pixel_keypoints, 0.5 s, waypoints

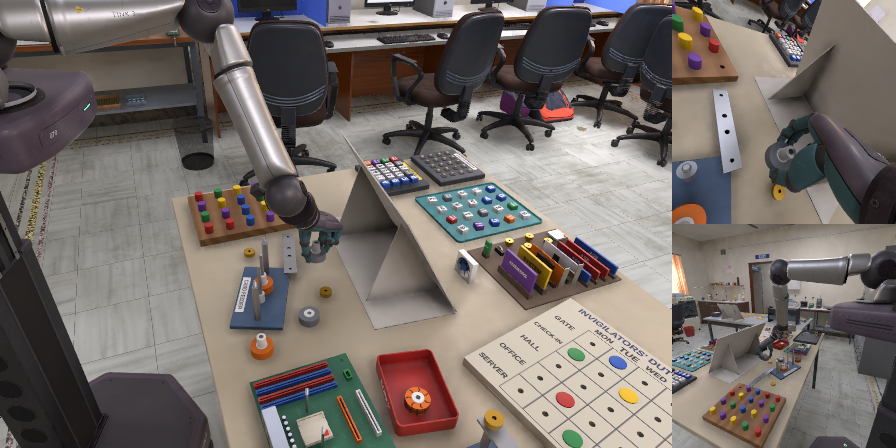R -45 62 1073, -4 82 57, 59 -45 68, 37, tips 15 20 125, 24 72 125, 6 71 125, -10 43 56, -22 42 51. Camera 749, 4 -82 -57

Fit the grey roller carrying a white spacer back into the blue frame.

R455440420448518432463508420t501514498i499494499m500493498r500500500l500500500
